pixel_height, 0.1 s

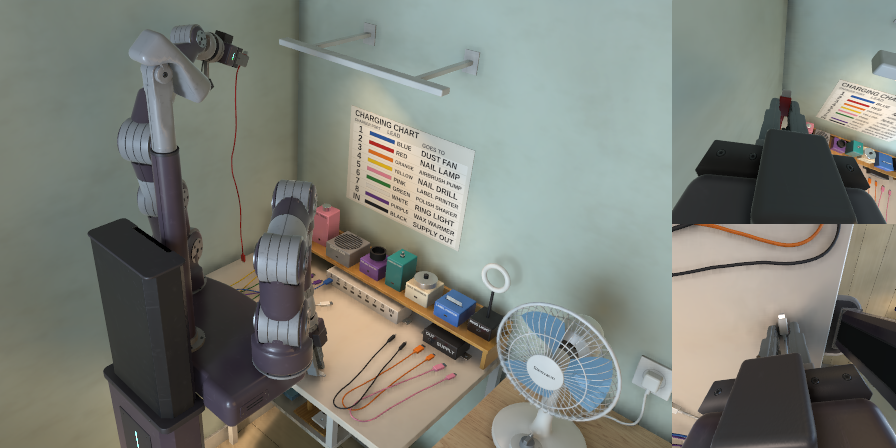R -4 1135 1201, 23 96 -13, -48 0 -87, 18. L -226 480 1616, 39 42 82, 87 11 -47, 15. Base. Camera 1154, 2 51 86, 100 -4 0

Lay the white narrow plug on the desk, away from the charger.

R313359043500497500500 L239058675500500500485 B500500500
